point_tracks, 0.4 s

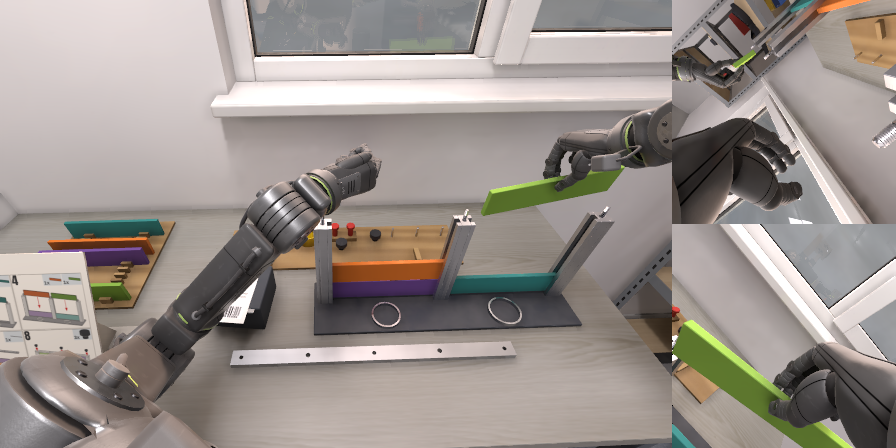R 354 -69 522, 5 60 79, -16 -78 60, 4, tips 12 30 105, 21 46 106, 5 47 106, -8 35 48, -18 34 43. L 29 -108 555, -2 -62 78, -100 1 -2, 17, tips 12 -24 105, 20 -54 105, 6 -54 105, -9 -34 55, -18 -33 50. Base. Head 32 41. Camera 604, 0 -75 -66
0: (600.4, 114.9, 0.427)
1: (560.3, 185.2, 0.515)
2: (551.8, 174.8, 0.529)
3: (0.012, 0.030, 0.105)
4: (0.021, 0.046, 0.106)
5: (0.005, 0.047, 0.106)
6: (-0.008, 0.035, 0.048)
7: (-0.018, 0.034, 0.043)
10: (357.3, 199.1, 0.461)
11: (341.2, 159.5, 0.554)
12: (363.0, 159.3, 0.555)
13: (0.012, -0.024, 0.105)
14: (0.020, -0.054, 0.105)
15: (0.006, -0.054, 0.105)
16: (-0.009, -0.034, 0.055)
17: (-0.018, -0.033, 0.050)
base: (0.000, 0.000, 0.000)
head: (0.560, 0.723)

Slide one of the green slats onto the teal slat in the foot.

0: (590.3, 133.9, 0.444)
1: (551.4, 198.1, 0.533)
2: (545.7, 189.2, 0.546)
3: (0.014, 0.049, 0.097)
4: (0.018, 0.036, 0.102)
5: (0.005, 0.039, 0.102)
6: (-0.008, 0.035, 0.047)
7: (-0.017, 0.033, 0.044)
10: (314.6, 192.5, 0.522)
11: (278.3, 166.7, 0.603)
12: (297.1, 161.9, 0.616)
13: (0.012, -0.024, 0.104)
